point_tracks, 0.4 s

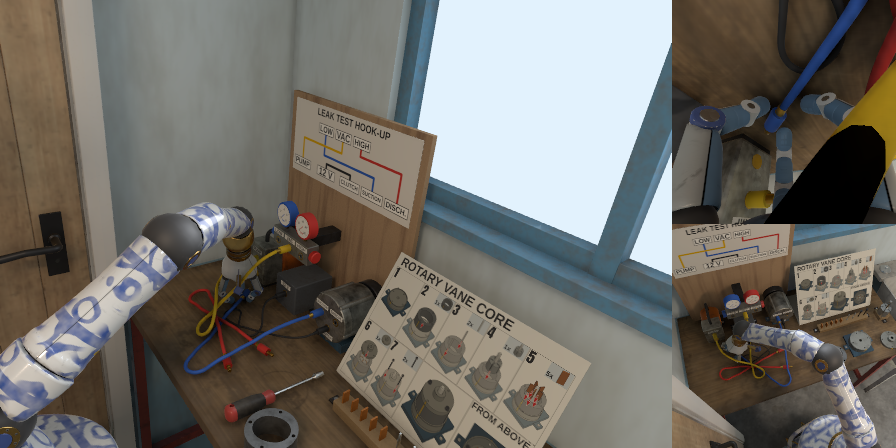R -251 185 1269, -10 75 65, -92 -32 24, 35, tips 0 -25 147, 24 13 147, -21 12 146. Base. Camera 1536, 10 -91 -41
0: (238.4, 261.1, 1.191)
1: (249.1, 296.7, 1.263)
2: (231.0, 289.3, 1.276)
3: (0.000, -0.025, 0.147)
4: (0.024, 0.013, 0.147)
5: (-0.021, 0.012, 0.146)
base: (0.000, 0.000, 0.000)

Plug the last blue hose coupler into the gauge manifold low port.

0: (241.3, 259.9, 1.204)
1: (251.2, 294.9, 1.276)
2: (233.7, 288.1, 1.288)
3: (0.000, -0.025, 0.146)
4: (0.022, 0.013, 0.147)
5: (-0.021, 0.013, 0.146)
